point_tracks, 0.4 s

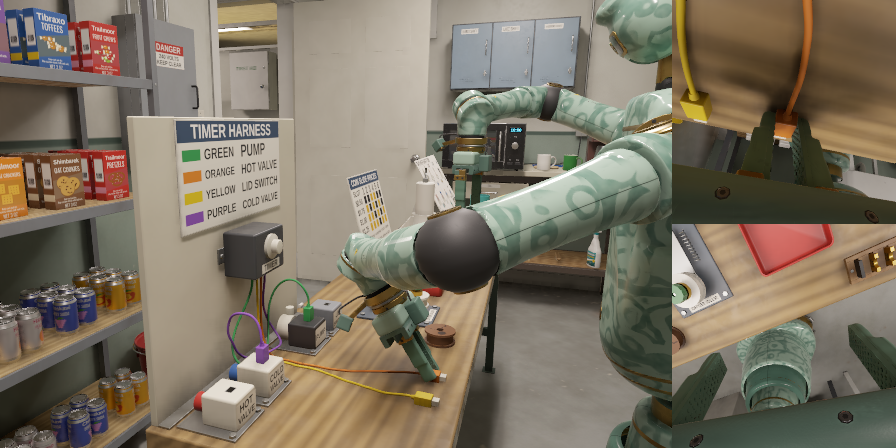R 305 -46 1152, 0 98 20, 52 -17 84, 110. L 152 237 815, 51 86 -3, 36 -17 92, 17. Camera 1192, 0 -98 -20
0: (469.8, 150.6, 1.128)
1: (458.4, 207.1, 1.098)
2: (475.0, 199.4, 1.207)
10: (390.5, 304.6, 0.819)
11: (430.1, 363.5, 0.832)
12: (425.8, 373.5, 0.798)

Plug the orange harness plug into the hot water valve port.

0: (469.8, 150.6, 1.128)
1: (458.5, 207.1, 1.097)
2: (475.0, 199.4, 1.207)
10: (393.7, 287.2, 0.805)
11: (425.7, 352.3, 0.815)
12: (423.3, 357.4, 0.797)
